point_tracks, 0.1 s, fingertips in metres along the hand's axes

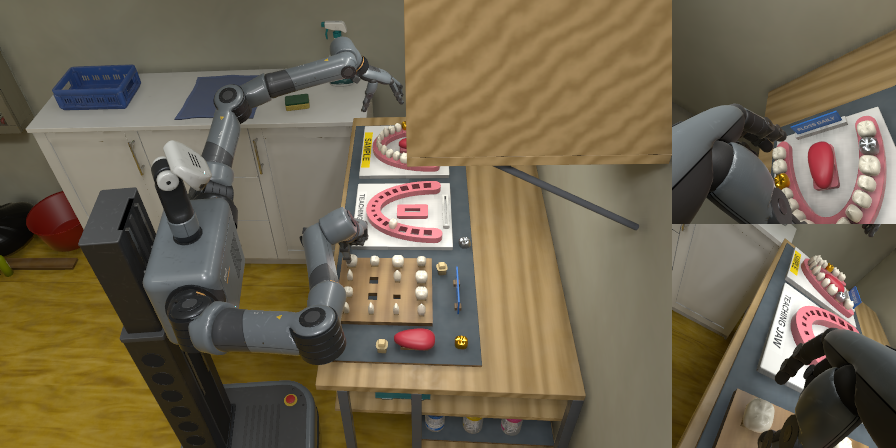R 42 70 1650, 10 72 68, 30 -68 67, 31, tips 16 14 123, 26 79 125, 6 44 75, -13 40 66. L 144 -378 1896, 11 72 69, -95 28 -15, 96, tips 17 13 122, 29 -106 123, 6 -107 125, -18 -107 121. Camera 1270, -9 -72 -69
0: (346.6, 216.4, 1.568)
1: (348.0, 255.3, 1.633)
2: (353.2, 242.1, 1.667)
3 thumb: (0.016, 0.014, 0.123)
4 index: (0.026, 0.079, 0.125)
5 middle: (0.006, 0.044, 0.075)
6 ring: (-0.013, 0.040, 0.066)
10: (379.0, 68.0, 1.814)
11: (363.7, 107.0, 1.887)
12: (398.4, 97.7, 1.905)
13 thumb: (0.017, 0.013, 0.122)
14 index: (0.029, -0.106, 0.123)
15 middle: (0.006, -0.107, 0.125)
16 ring: (-0.018, -0.107, 0.121)

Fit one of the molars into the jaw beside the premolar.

0: (347.1, 219.8, 1.577)
1: (348.6, 257.7, 1.643)
2: (353.3, 245.7, 1.674)
3 thumb: (0.017, 0.018, 0.123)
4 index: (0.026, 0.075, 0.125)
6 ring: (-0.013, 0.041, 0.066)
10: (379.2, 68.0, 1.814)
11: (363.8, 107.1, 1.887)
12: (398.6, 97.7, 1.905)
